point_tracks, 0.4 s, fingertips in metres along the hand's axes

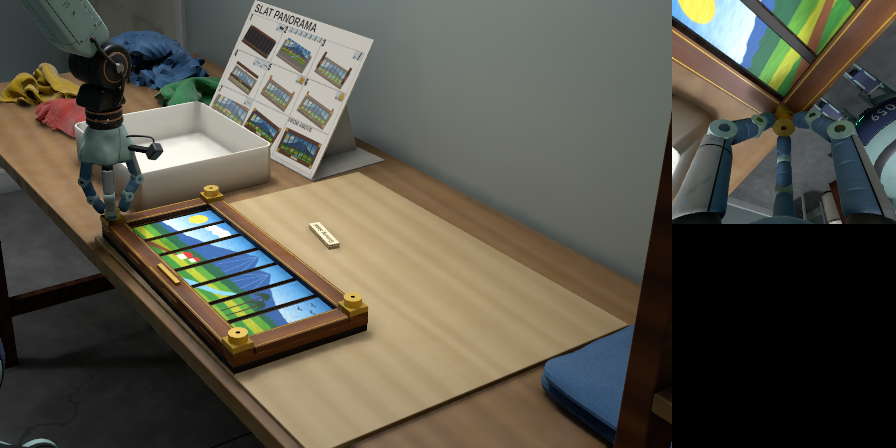R -380 -29 1656, -2 90 43, -76 26 -59, 24, tips 0 -20 147, 17 10 147, -17 10 147. Base. Camera 1561, 2 -90 -43
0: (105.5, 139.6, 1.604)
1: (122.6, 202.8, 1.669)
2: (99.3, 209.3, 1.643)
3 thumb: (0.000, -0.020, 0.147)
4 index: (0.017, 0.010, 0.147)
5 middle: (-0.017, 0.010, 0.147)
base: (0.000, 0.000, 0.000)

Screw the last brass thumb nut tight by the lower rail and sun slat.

0: (105.5, 139.9, 1.604)
1: (118.8, 206.5, 1.656)
2: (103.8, 206.0, 1.656)
3 thumb: (0.000, -0.001, 0.138)
4 index: (-0.003, -0.002, 0.135)
5 middle: (0.004, -0.002, 0.134)
